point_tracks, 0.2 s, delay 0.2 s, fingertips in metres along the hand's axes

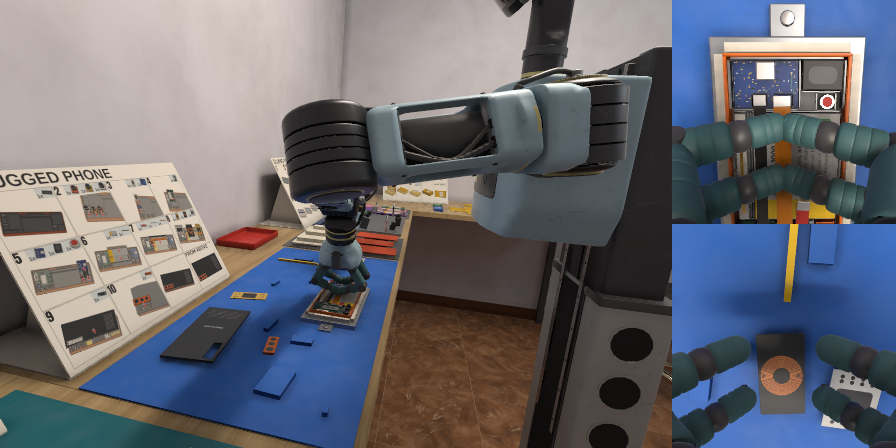R 1 81 1000, -32 92 23, 11 -20 97, 35, tips 19 -26 110, 19 25 110, -19 26 110, -19 -26 110. L 11 147 794, 1 88 48, 97 11 -22, 0, tips 19 4 108, 19 -5 108, -19 -5 108, -19 5 107. Base. Camera 326, 6 -98 -21
0: (350.0, 211.7, 0.973)
1: (334.3, 255.8, 0.973)
2: (336.5, 250.1, 1.027)
3 thumb: (0.019, -0.026, 0.110)
4 index: (0.019, 0.025, 0.110)
5 middle: (-0.019, 0.026, 0.110)
6 ring: (-0.019, -0.026, 0.110)
10: (339.8, 243.6, 0.737)
11: (344.7, 292.0, 0.792)
12: (335.7, 290.6, 0.797)
13 thumb: (0.019, 0.004, 0.108)
14 index: (0.019, -0.005, 0.108)
15 middle: (-0.019, -0.005, 0.108)
16 ring: (-0.019, 0.005, 0.107)
base: (0.000, 0.000, 0.000)

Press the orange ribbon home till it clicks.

0: (349.9, 211.7, 0.972)
1: (334.2, 255.8, 0.973)
2: (336.5, 250.1, 1.027)
4 index: (0.019, 0.026, 0.110)
5 middle: (-0.019, 0.025, 0.110)
6 ring: (-0.019, -0.026, 0.111)
10: (339.6, 246.2, 0.738)
11: (344.6, 294.3, 0.793)
12: (335.5, 292.9, 0.798)
13 thumb: (0.019, -0.007, 0.098)
14 index: (0.019, 0.012, 0.091)
15 middle: (-0.019, 0.011, 0.092)
16 ring: (-0.019, -0.012, 0.091)
